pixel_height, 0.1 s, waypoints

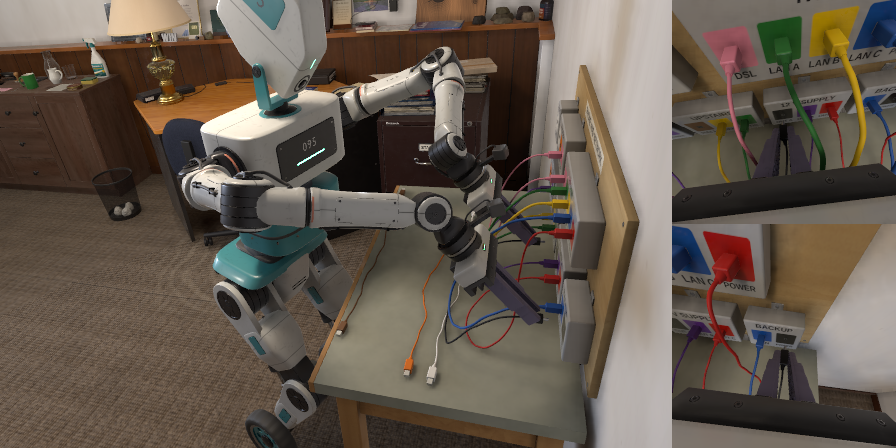R 274 620 664, 64 74 -20, -31 0 -95, 14. L 347 621 897, 64 74 -20, -31 0 -95, 14. Base. Camera 769, -6 52 85, 99 11 0

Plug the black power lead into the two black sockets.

R538320132500500500486 L536243132500500500486 B500500500
